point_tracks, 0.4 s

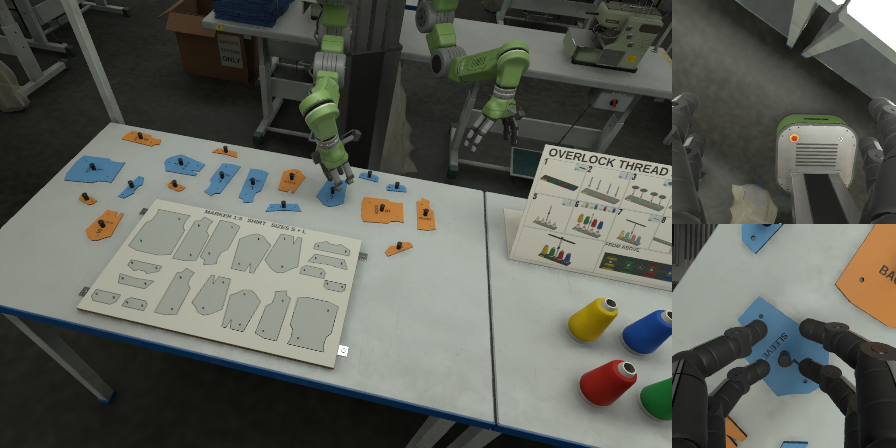R 8 -130 1148, 19 54 82, 48 68 -56, 24, tips 18 -20 147, 18 20 147, -18 20 147, -18 -20 147. L 482 -253 1252, 0 78 63, -94 22 -27, 126, tips 18 74 147, 18 -74 147, -18 -74 147, -18 74 147. Base. Camera 826, 6 -66 -75
0: (329.4, 148.5, 1.050)
1: (333.9, 173.0, 1.160)
2: (341.4, 182.4, 1.136)
3: (0.018, -0.020, 0.147)
4: (0.018, 0.020, 0.147)
5: (-0.018, 0.020, 0.147)
6: (-0.018, -0.020, 0.147)
10: (499.6, 104.7, 1.177)
11: (469.8, 145.6, 1.232)
12: (509.0, 138.1, 1.271)
13: (0.018, 0.074, 0.147)
14: (0.018, -0.074, 0.147)
15: (-0.018, -0.074, 0.147)
16: (-0.018, 0.074, 0.147)
base: (0.000, 0.000, 0.000)

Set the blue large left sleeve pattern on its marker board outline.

0: (329.1, 154.0, 1.062)
1: (333.6, 177.7, 1.173)
2: (341.0, 187.2, 1.148)
3: (0.018, -0.019, 0.146)
10: (499.6, 104.7, 1.177)
11: (469.8, 145.6, 1.232)
12: (509.0, 138.1, 1.272)
